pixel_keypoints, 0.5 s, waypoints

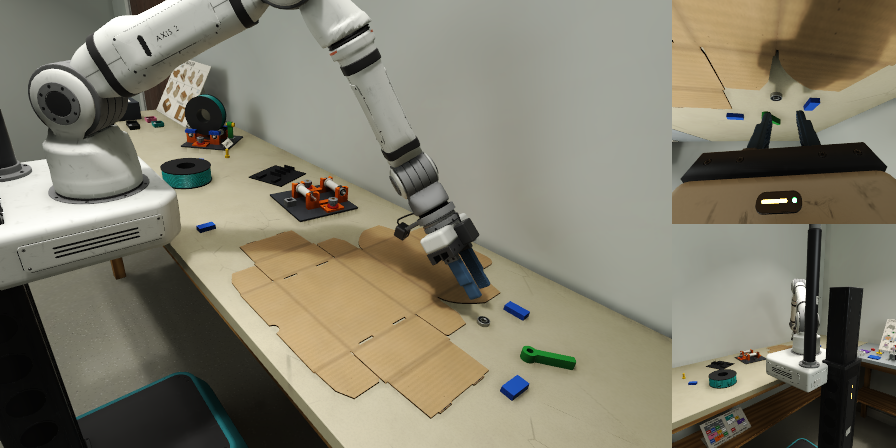R 247 108 721, 49 87 -3, 60 -31 74, 35. Base. Camera 1294, 5 -89 -46

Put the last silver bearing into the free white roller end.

R614520459649621460659598462 B500500500
